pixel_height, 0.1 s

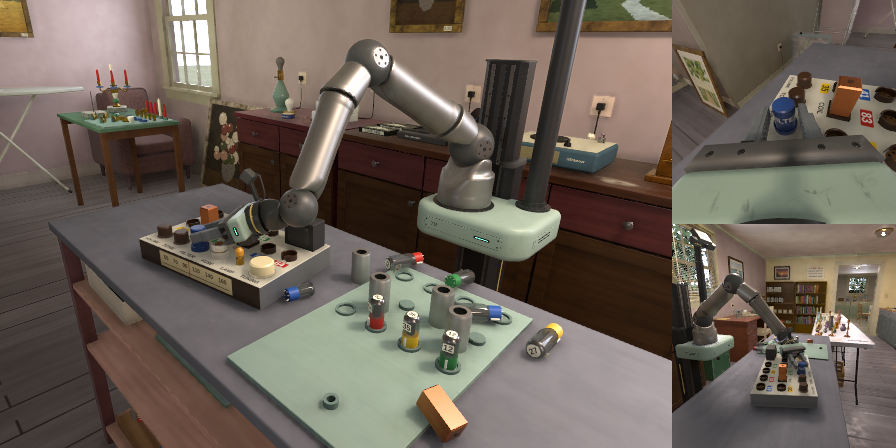R -273 370 849, -92 34 17, 19 0 98, 40. Base. Camera 460, 1 37 93, 100 -2 0

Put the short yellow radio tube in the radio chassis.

R202220118499500499500
